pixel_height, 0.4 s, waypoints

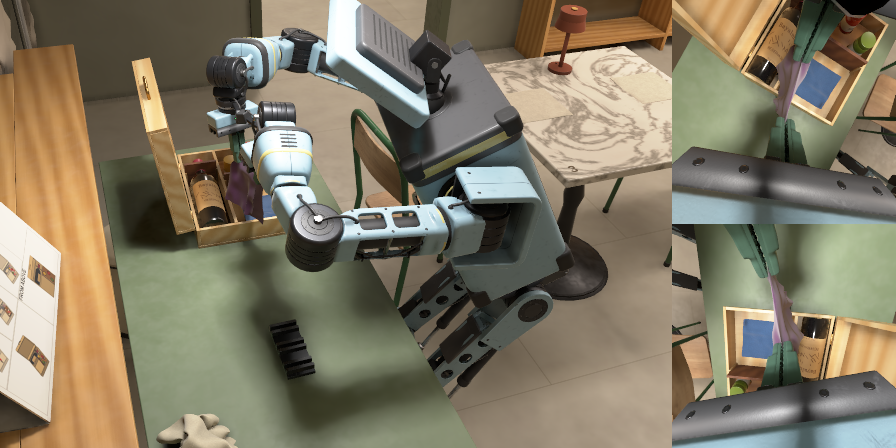R -195 966 1462, 10 99 -12, -82 1 -57, 2. L -139 964 1375, -21 93 31, 82 0 57, 2. Base. Camera 1192, 2 62 78, 100 -3 0

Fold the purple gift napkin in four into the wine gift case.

R227141226500525500501 L237164228500525500499 B500500500
